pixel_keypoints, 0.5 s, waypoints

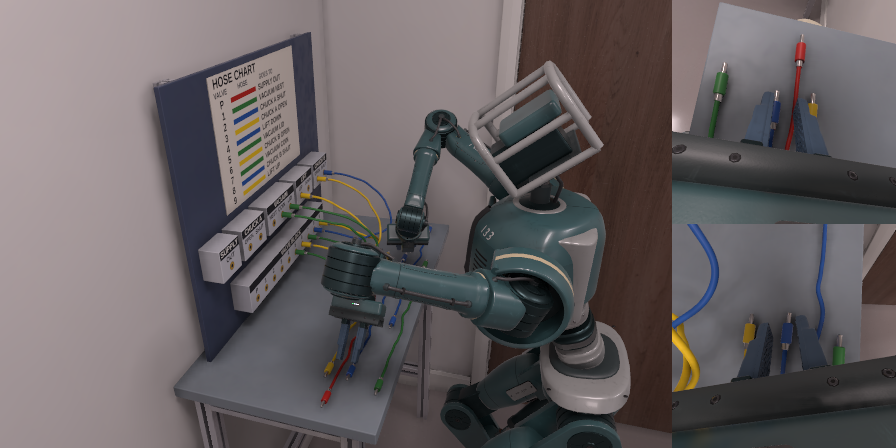R 198 62 1535, 6 35 94, 100 0 -6, 26. L 25 277 1133, -23 95 -23, -93 -14 35, 22. Base. Camera 1618, -5 -89 -44

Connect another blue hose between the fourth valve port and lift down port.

R569513505559534505575534504 L523611501505693497520698500 B500500500
